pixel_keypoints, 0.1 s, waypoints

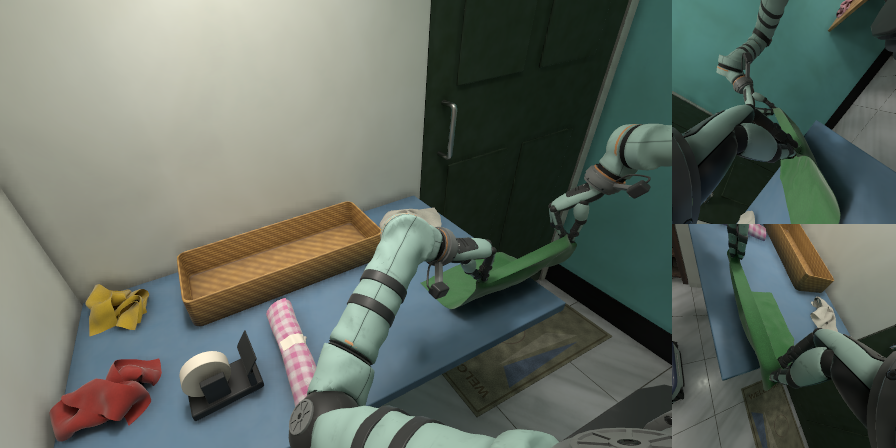R 472 27 722, 19 92 35, -82 -5 56, 0, tips 13 33 105, 18 41 105, 3 36 104. L 269 94 653, 41 64 65, -86 50 5, 0, tips 12 -35 105, 19 -40 105, 5 -38 105. Base. Camera 1370, -8 -83 -56

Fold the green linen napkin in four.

R724410502t502523490i498485492m501496498 L628487497634555497643547497t503478490i497513494m499507496 B500500500
